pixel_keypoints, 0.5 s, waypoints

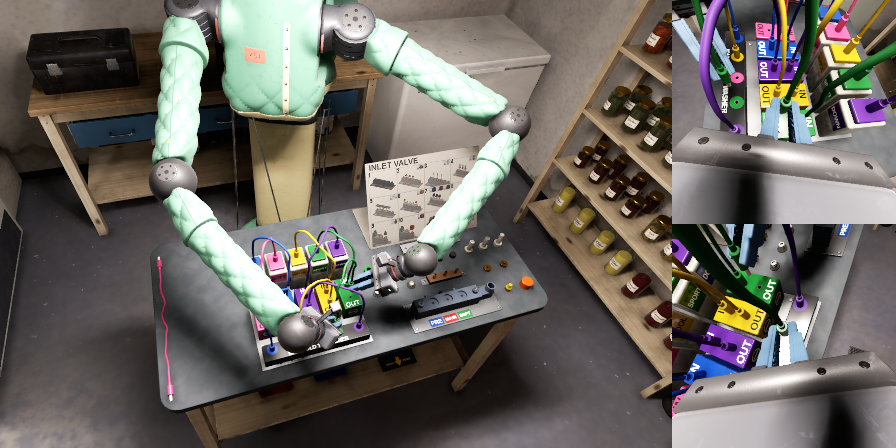R -3 269 1207, 42 8 90, 74 55 -39, 13. L 50 174 1260, -85 37 38, -5 -76 65, 13. Base. Camera 1210, 8 -65 -76

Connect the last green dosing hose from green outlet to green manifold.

R476663523494651518499657523 L552577517515593514515602520 B500500500
